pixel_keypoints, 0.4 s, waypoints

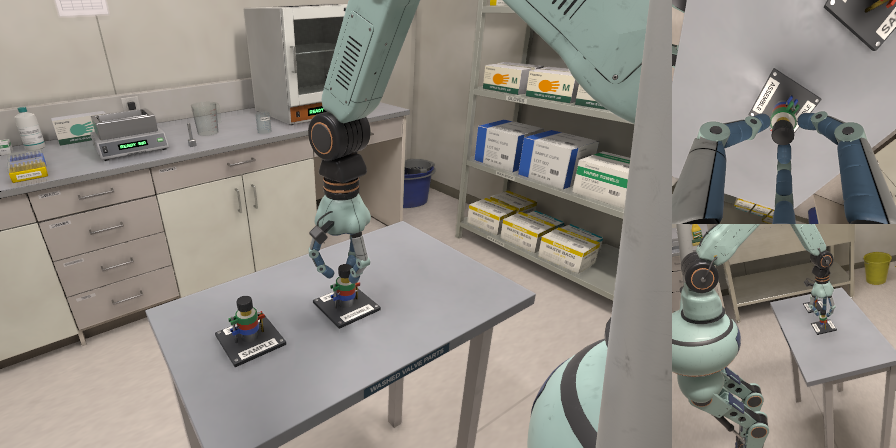R 16 82 810, 4 89 45, -57 -35 75, 37, tips 0 -26 146, 23 13 147, -22 13 147. Base. Camera 524, -3 -89 -45

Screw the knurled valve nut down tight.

R505477500525566523491565478t500500500i500500500m500500500
